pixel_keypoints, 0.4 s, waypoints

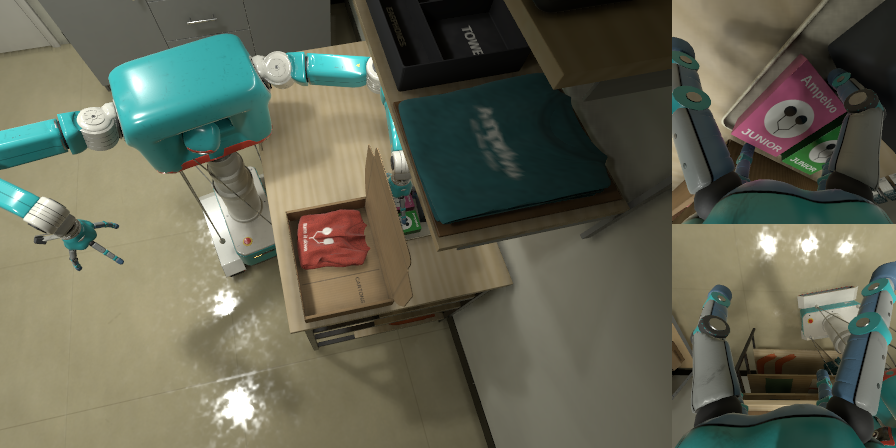R -679 63 1124, -1 39 92, 51 -79 34, 126, tips 0 -73 123, 95 0 109, 0 73 123, -96 0 109. L 202 -82 1335, 2 46 89, 97 -21 9, 116, tips 0 64 123, 96 0 108, 0 -65 123, -91 0 113. Base. Camera 1226, 0 -39 -92

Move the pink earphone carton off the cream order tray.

Rt500501500i501500499m500500501r499500499 L563434503575457503540468503t500497500i500500500m500504500r496500496 B500500500
